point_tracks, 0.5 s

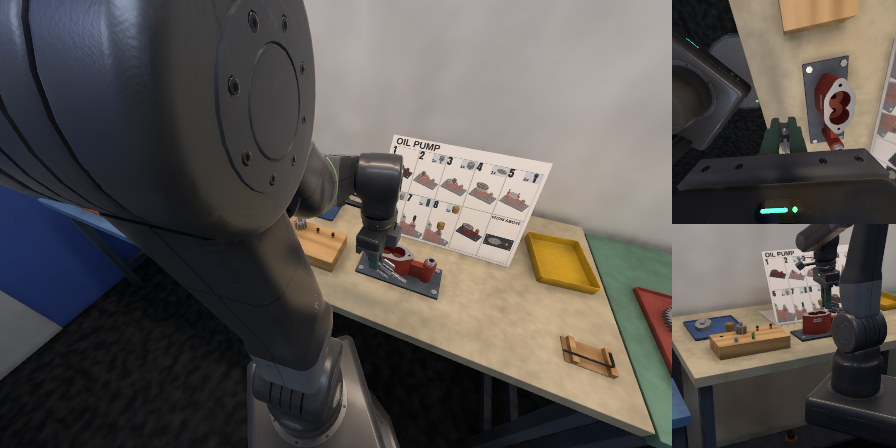R 90 84 590, 6 74 67, 48 -61 63, 12. Camera 1477, 0 -72 -69
0: (377.2, 220.9, 0.509)
1: (371.8, 264.8, 0.580)
2: (377.2, 255.1, 0.600)

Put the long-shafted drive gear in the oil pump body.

0: (408.5, 219.0, 0.495)
1: (378.3, 242.7, 0.595)
2: (384.3, 238.6, 0.604)
